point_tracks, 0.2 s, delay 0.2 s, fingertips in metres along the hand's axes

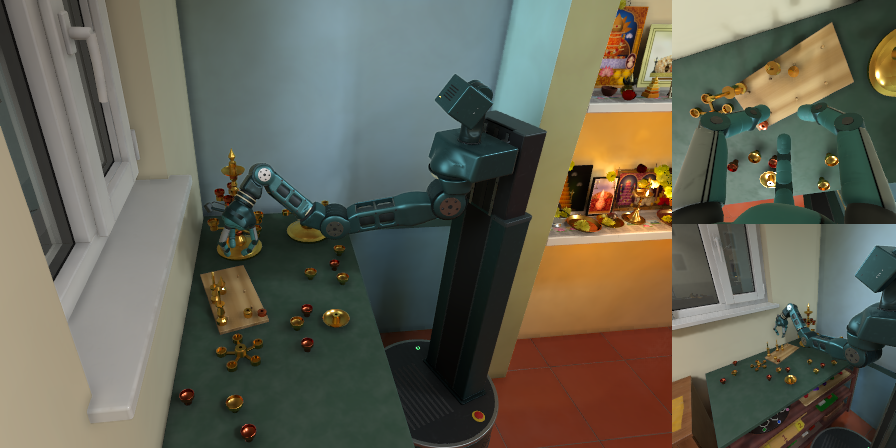R -303 75 1448, -21 85 49, 58 -30 76, 39, tips 0 -28 152, 24 14 152, -24 14 152. Base. Camera 1019, 3 -86 -51
0: (238.5, 213.6, 1.390)
1: (226.8, 251.2, 1.426)
2: (241.1, 244.7, 1.470)
3 thumb: (0.000, -0.028, 0.152)
4 index: (0.024, 0.014, 0.152)
5 middle: (-0.024, 0.014, 0.152)
base: (0.000, 0.000, 0.000)

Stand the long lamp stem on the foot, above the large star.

0: (225.3, 229.0, 1.314)
1: (212.7, 269.1, 1.344)
2: (226.6, 261.2, 1.393)
4 index: (0.024, 0.014, 0.153)
5 middle: (-0.024, 0.014, 0.153)
